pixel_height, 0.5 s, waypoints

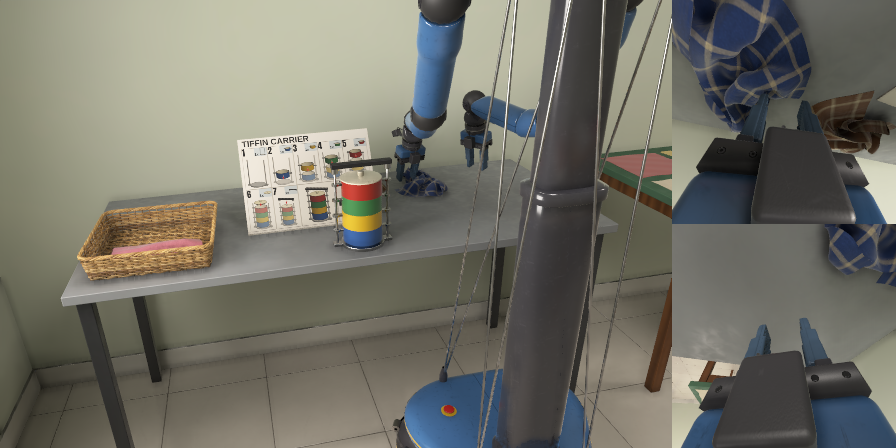R 462 601 1764, 13 98 11, -66 0 75, 44. L 226 657 1828, -10 96 25, -93 0 -36, 44. Base. Camera 715, -2 42 91, 100 4 0

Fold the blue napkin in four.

R476163113 L404185019499503500500 B500500500
